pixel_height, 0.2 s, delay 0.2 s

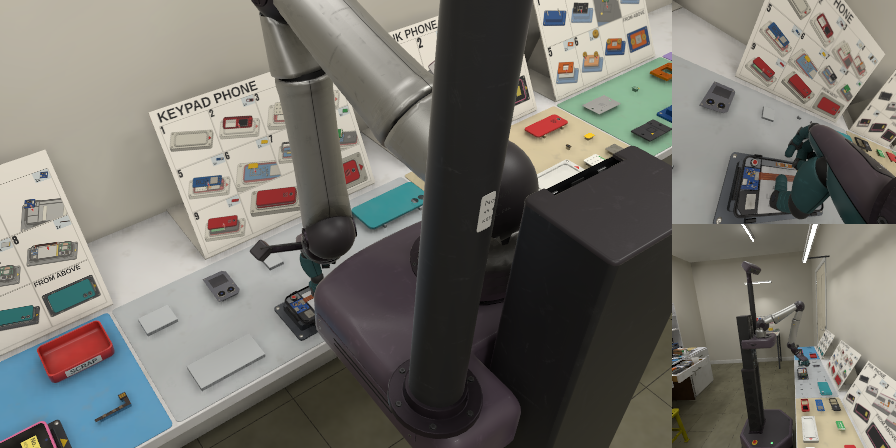R -61 848 821, 1 100 -1, -21 1 98, 15, tips 17 26 106, 17 68 107, 6 43 74, -10 41 66, -21 39 59. Base. Camera 904, -1 66 75, 100 2 0

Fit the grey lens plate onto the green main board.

R265276058502564500507t500495500i500504500m500500500r500500499l500500500 B500500500
